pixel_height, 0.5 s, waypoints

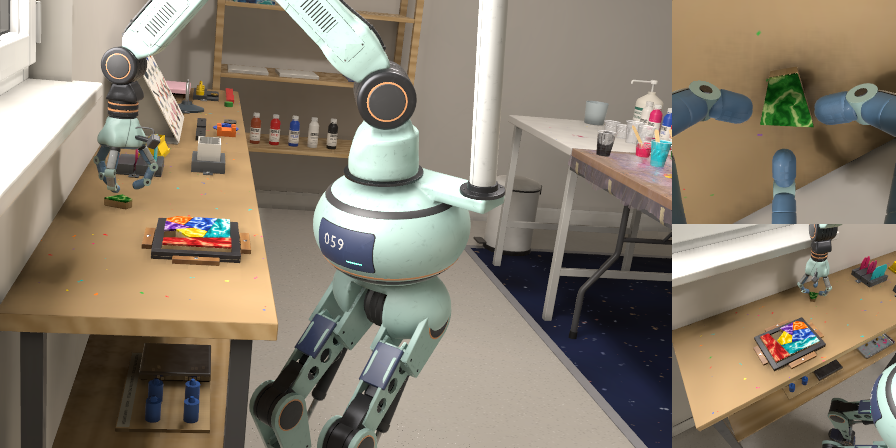R -395 462 1703, 0 100 0, -91 0 -42, 45, tips 0 -31 133, 27 16 132, -26 15 133. Base. Camera 499, 3 28 96, 100 -10 0

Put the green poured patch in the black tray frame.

R119198015500500500497t500502499i499499501m500499500
